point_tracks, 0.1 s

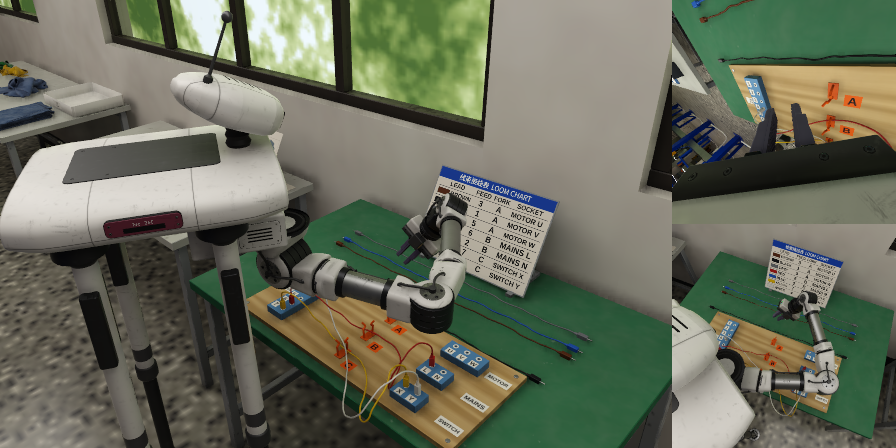R 194 91 1656, -47 58 67, 61 75 -23, 21. Base. Camera 1080, -5 -88 -48
0: (427.9, 230.7, 1.576)
1: (399.0, 249.6, 1.661)
2: (408.2, 260.6, 1.652)
base: (0.000, 0.000, 0.000)

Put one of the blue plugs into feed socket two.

0: (420.4, 224.7, 1.613)
1: (392.6, 243.4, 1.698)
2: (402.8, 253.2, 1.694)
